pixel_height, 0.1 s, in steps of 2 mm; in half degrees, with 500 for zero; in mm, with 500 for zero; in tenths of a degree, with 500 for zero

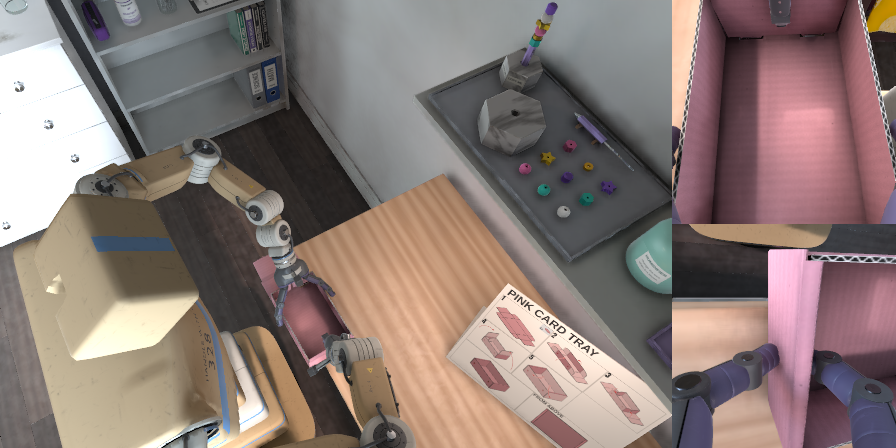R 21 1260 285, -15 96 25, -49 -29 82, 3, tips 0 -10 143, 0 10 145. L -47 1242 398, 35 74 -58, -86 0 -52, 126, tips 0 81 142, 0 -80 143. Base. Camera 2058, 2 88 47, 100 -3 0

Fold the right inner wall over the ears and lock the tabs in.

R330350397492500496497t500518490i500472484 L305307408t500500500i500499500 B500500500
